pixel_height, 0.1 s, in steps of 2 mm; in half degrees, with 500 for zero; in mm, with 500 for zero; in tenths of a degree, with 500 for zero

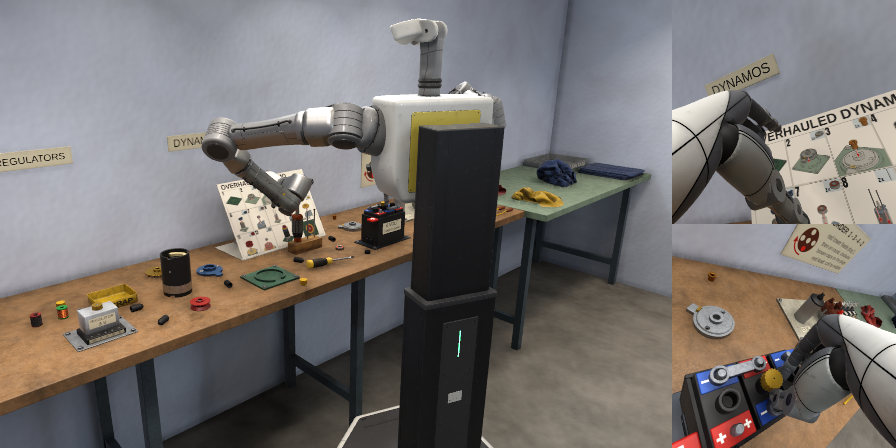R 209 575 2103, 0 100 -1, 14 1 99, 4, tips 16 37 133, 17 65 134, 7 48 67, -11 47 60. L -264 498 1955, -38 69 62, 66 67 -34, 73, tips 9 10 133, 17 -110 135, 7 -47 80, -11 -44 71. Base. Camera 1538, 0 30 95, 100 -1 0

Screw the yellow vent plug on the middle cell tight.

R385201483501499499504t499498501i500502500m500500500r500500500 L263191520500500500499t500499500i500498500m500500500r500500499 B500500501
